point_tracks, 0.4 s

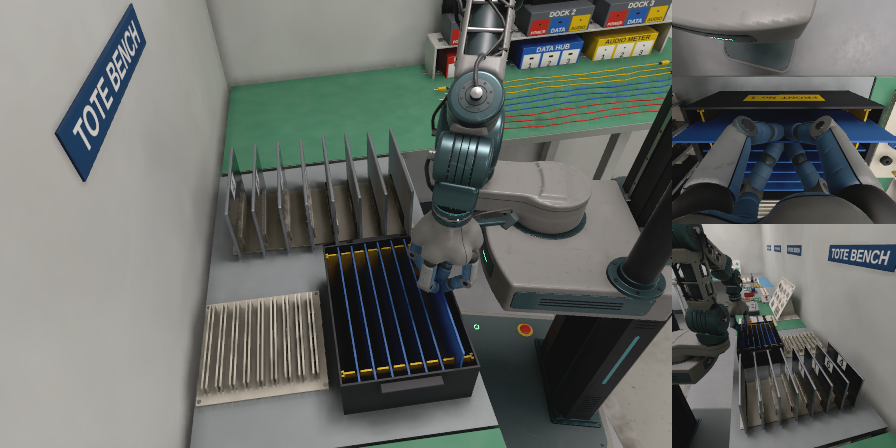R 178 98 805, 3 71 70, -63 56 -54, 5, tips 0 -13 156, 13 0 156, 0 12 156, -12 0 155. Base. Camera 795, -7 -71 -70
0: (446.7, 231.5, 0.720)
1: (440.6, 274.8, 0.812)
2: (433.2, 283.9, 0.798)
3: (0.000, -0.013, 0.156)
4: (0.013, 0.000, 0.156)
5: (0.000, 0.012, 0.156)
6: (-0.012, 0.000, 0.155)
base: (0.000, 0.000, 0.000)

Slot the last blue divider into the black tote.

0: (444.2, 248.4, 0.749)
1: (437.8, 289.5, 0.838)
2: (432.2, 296.6, 0.827)
3: (0.000, -0.006, 0.152)
4: (0.001, -0.002, 0.149)
5: (0.002, 0.001, 0.151)
6: (-0.003, -0.002, 0.150)
